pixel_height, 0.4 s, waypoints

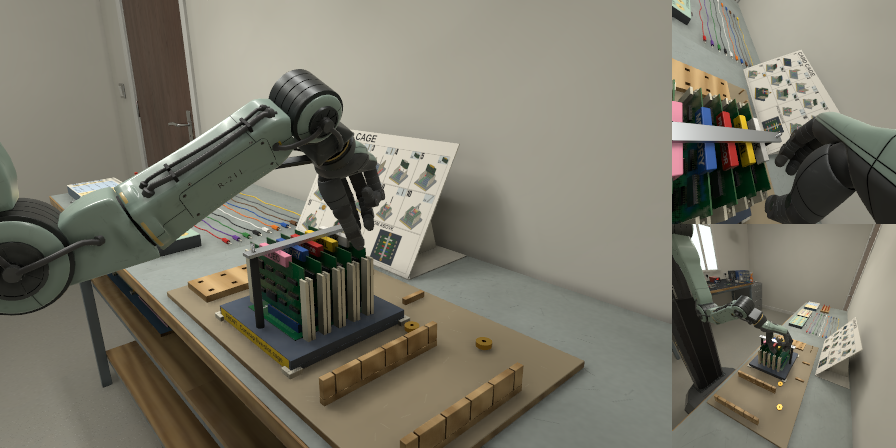R 27 262 756, 28 96 10, 16 -14 98, 39, tips 19 27 149, 31 85 150, 8 85 150, -13 48 80. Base. Camera 447, -1 32 95, 100 4 0

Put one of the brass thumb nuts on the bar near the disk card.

R375238171501526510491t500507498i500495499m500496499r500500498 B500500500
